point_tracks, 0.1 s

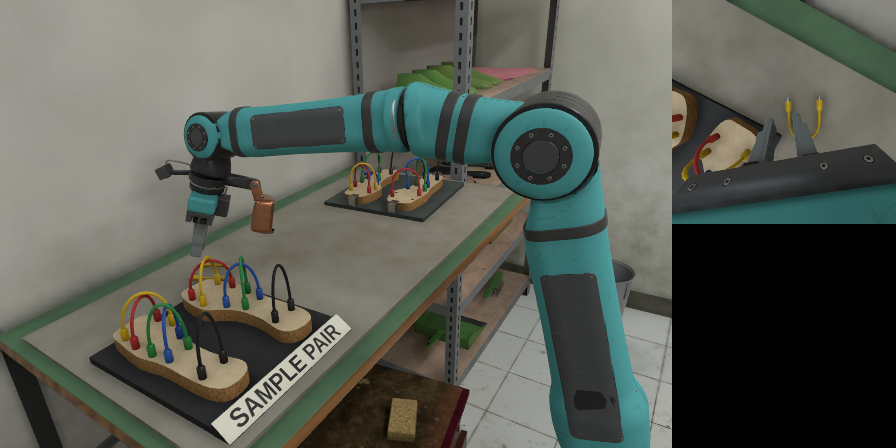R -268 44 963, -23 90 36, -9 -39 92, 24. Camera 490, -6 -92 -39
0: (205.7, 188.5, 0.920)
1: (195.2, 250.8, 0.943)
2: (199.0, 241.1, 0.983)

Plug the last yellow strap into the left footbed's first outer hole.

0: (204.7, 198.8, 0.930)
1: (190.9, 258.9, 0.955)
2: (196.5, 248.7, 0.995)
